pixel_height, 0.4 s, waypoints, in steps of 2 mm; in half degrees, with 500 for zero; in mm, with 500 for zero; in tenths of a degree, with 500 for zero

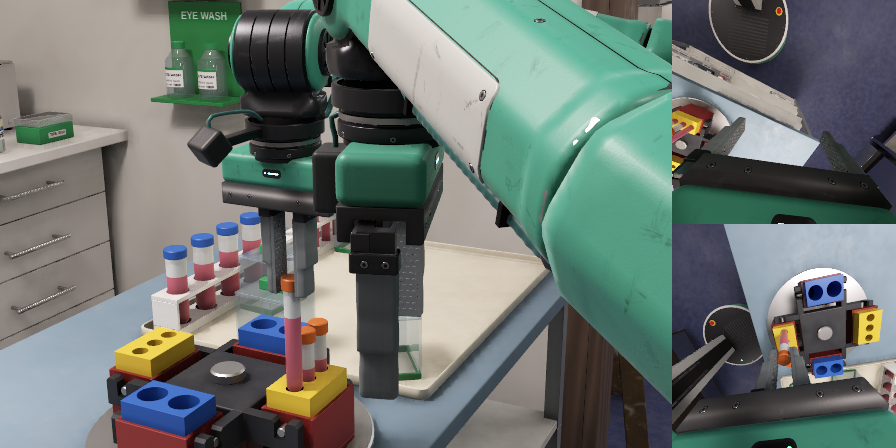R -47 290 806, 0 100 1, -87 0 49, 18. L 31 221 519, 0 100 0, -20 0 -98, 110. Base. Camera 1354, -1 28 96, 100 2 0

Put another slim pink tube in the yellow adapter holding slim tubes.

R291317513500500500482 L394332566 B500500500
